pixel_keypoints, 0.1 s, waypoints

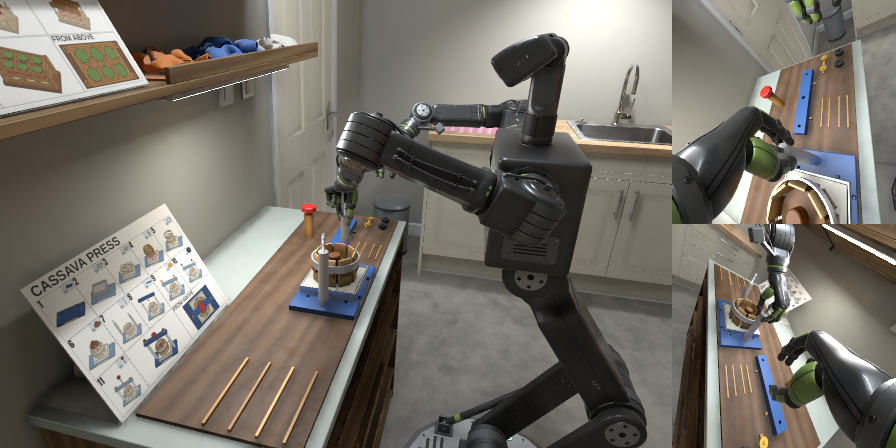R 156 -155 1484, -22 95 24, -75 -1 -66, 40, tips 15 19 124, 24 75 126, 6 75 126, -10 41 66, -21 39 59. L 27 -18 1331, -1 92 39, 32 37 -87, 16, tips 15 -27 124, 24 -56 125, 5 -60 125, -10 -43 56, -22 -42 51. Base. Camera 699, 0 -91 -40

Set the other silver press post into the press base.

R558367501557425502541423498t500500500i499500500r500500500l500500499 L510429502510494507508490497t500480494i498508497m500512494r500500500l500500500 B500501499
